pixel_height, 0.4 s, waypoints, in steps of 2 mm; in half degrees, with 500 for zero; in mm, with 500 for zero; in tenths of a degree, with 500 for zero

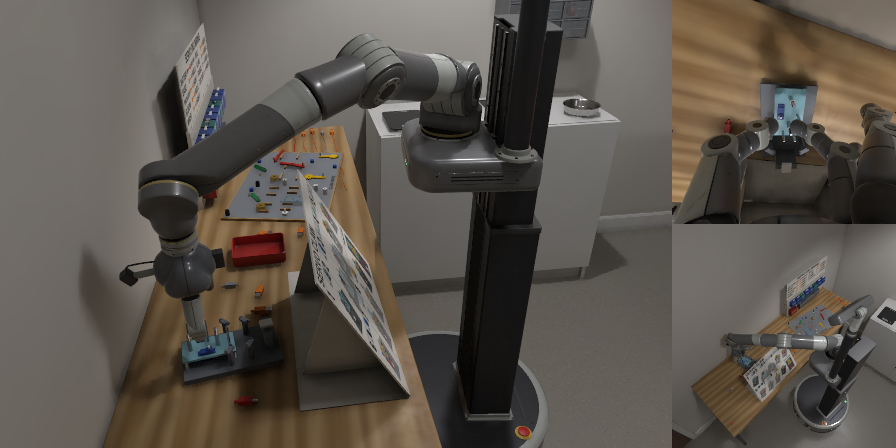R -272 647 784, -1 100 8, -29 -8 95, 15, tips 0 -20 175, 30 106 171, 0 19 177, -30 106 171. Base. Camera 1611, -2 50 87, 100 4 0

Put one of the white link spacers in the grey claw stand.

R240256530500500500503t500498501i500518487m500501501r500519486 B500500500
